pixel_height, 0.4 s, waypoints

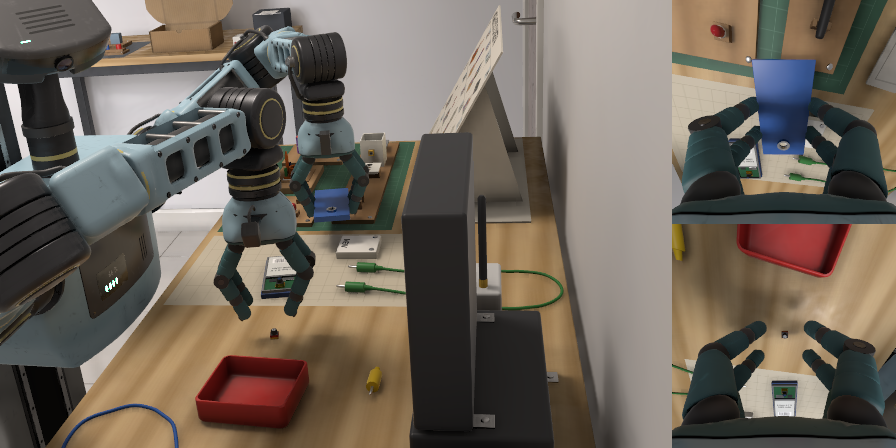R -119 458 876, 0 100 -5, -100 0 -1, 38, tips 19 -26 131, 19 29 131, -19 30 131, -19 -31 132. L -46 458 1179, 0 100 0, 100 0 0, 45, tips 19 30 130, 19 -31 131, -19 -31 131, -19 30 131. Base. Camera 517, -3 39 92, 100 9 0

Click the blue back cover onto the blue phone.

R268304055499500500480t500509500i500488500m500487500r500513500 L330225055499501501485t500463486i501554464m501553463r501447466 B500500500
